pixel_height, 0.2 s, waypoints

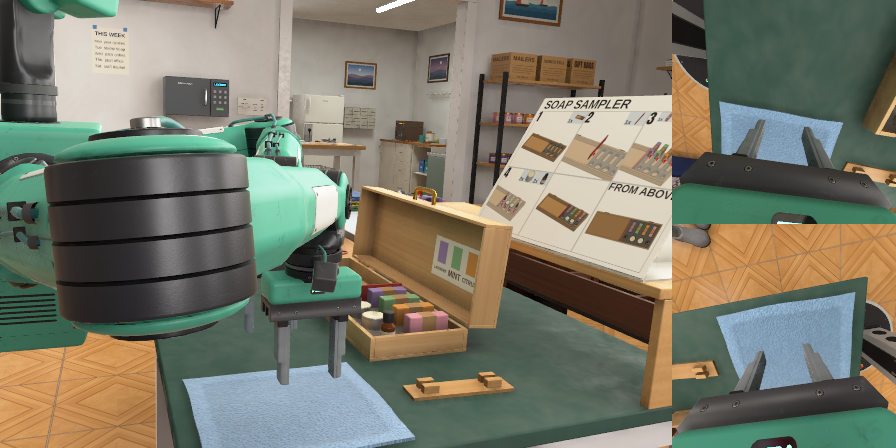R -19 300 676, 1 100 2, -94 2 -35, 55. L -83 298 831, 0 100 0, 94 0 35, 54. Base. Camera 379, 1 17 98, 100 -5 0

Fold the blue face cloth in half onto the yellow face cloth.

R311388063499500500500 L272336066499500500500 B500500500
